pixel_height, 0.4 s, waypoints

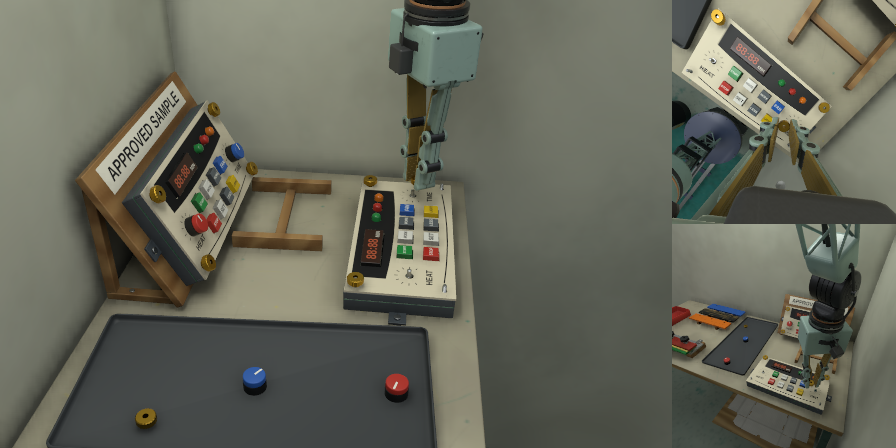R 135 509 916, -2 100 -1, -41 0 91, 22. Base. Camera 604, 0 56 83, 100 0 0

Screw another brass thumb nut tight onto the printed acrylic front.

R443162086501495498489 B500500500
